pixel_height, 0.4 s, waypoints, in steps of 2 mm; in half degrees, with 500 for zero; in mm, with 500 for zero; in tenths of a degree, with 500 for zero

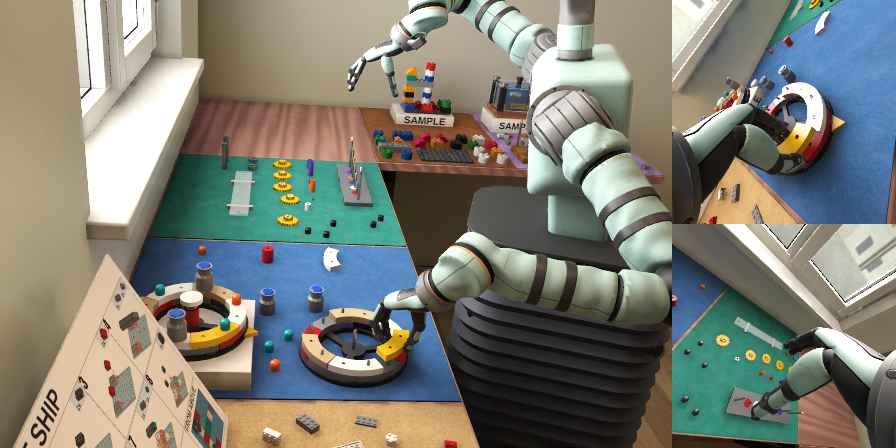R 111 372 1479, 0 100 0, -96 0 26, 81, tips 13 -10 103, 18 89 104, 3 90 105. L 147 623 893, 0 100 -1, 87 0 -49, 21, tips 12 -22 104, 18 -56 105, 3 -57 105. Base. Camera 1428, 3 43 90, 100 -8 0

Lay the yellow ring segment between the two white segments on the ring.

R372089528500500500500 L396344399500501500485t501486496i499508497m500506498 B500499500
